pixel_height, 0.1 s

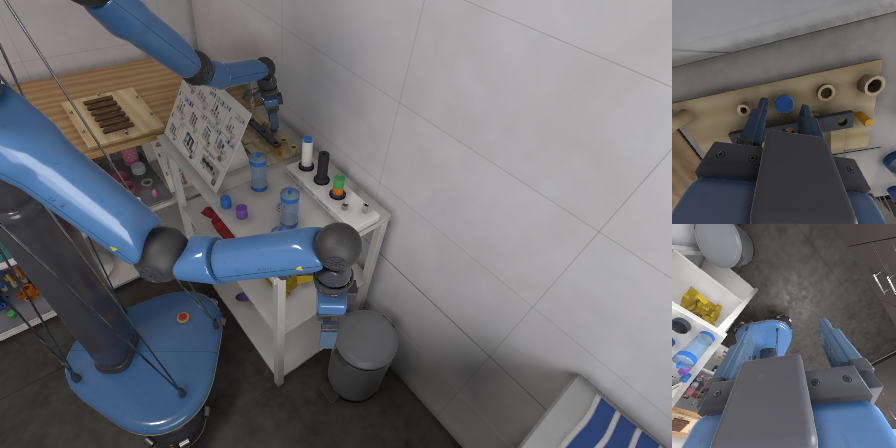R 54 691 400, 0 100 0, 4 0 -100, 94. L -156 867 1365, 13 99 4, 29 0 -96, 44. Base. Camera 931, 8 72 69, 99 -11 0

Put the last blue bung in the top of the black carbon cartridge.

R325318240 L273122056500500500500 B500500500
